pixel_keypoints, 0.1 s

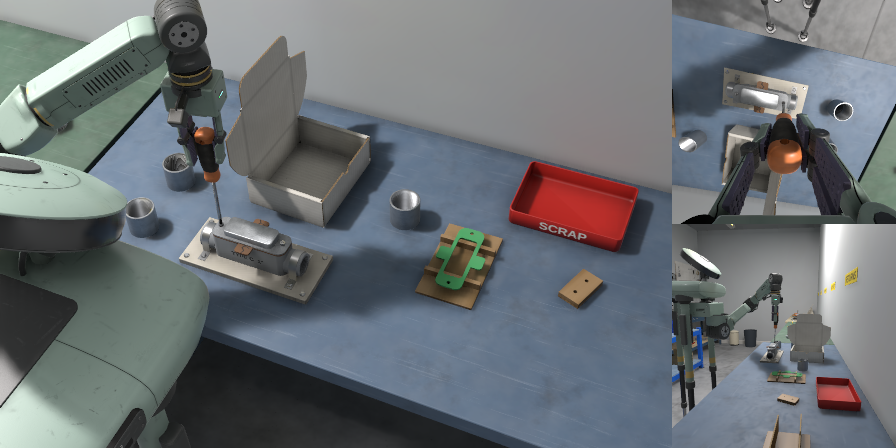R -208 -118 1521, 5 69 72, -97 -13 20, 31. Base. Camera 1249, -5 -69 -72

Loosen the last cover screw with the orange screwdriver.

R359305501375391505364393497 B500500500
